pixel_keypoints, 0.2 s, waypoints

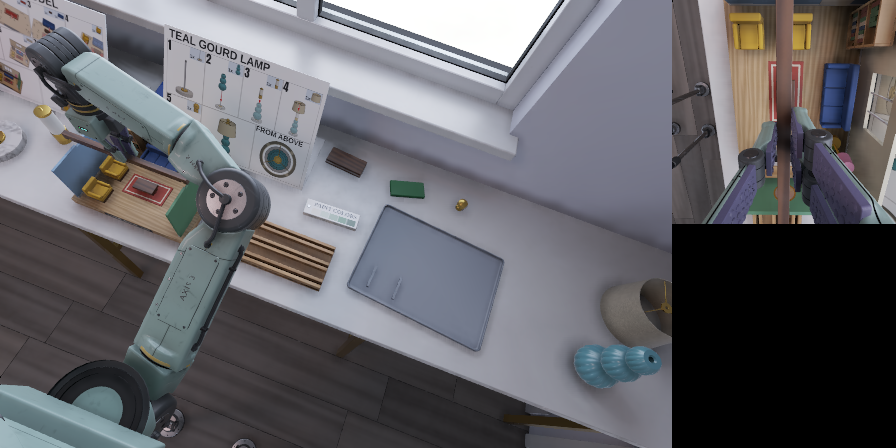R -464 -157 812, -12 43 89, 33 -83 45, 11. Base. Camera 911, 12 -43 -90

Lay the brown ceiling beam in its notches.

R266339513286401513292389509 B500500500
